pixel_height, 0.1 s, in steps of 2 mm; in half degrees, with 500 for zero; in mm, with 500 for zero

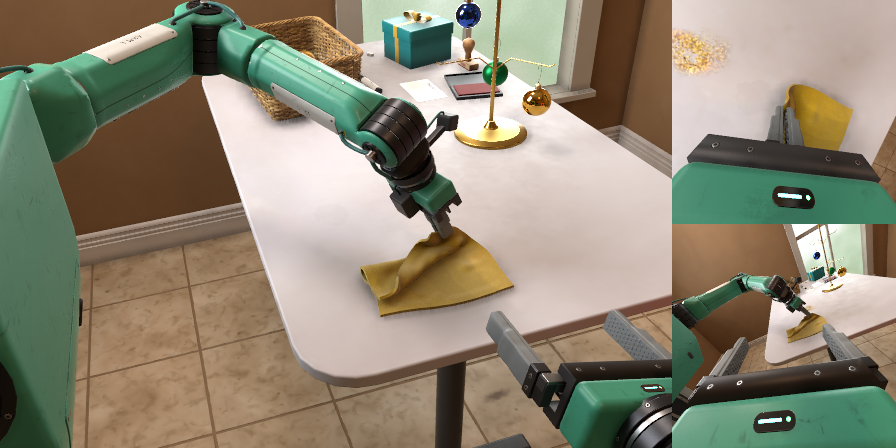R 169 400 426, -26 7 96, 94 26 23, 110. L 127 574 848, 37 90 22, 52 -1 -85, 4. Camera 1373, -4 55 83, 100 7 0

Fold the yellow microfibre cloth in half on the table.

R560327486500500500500 L460225410501487501496
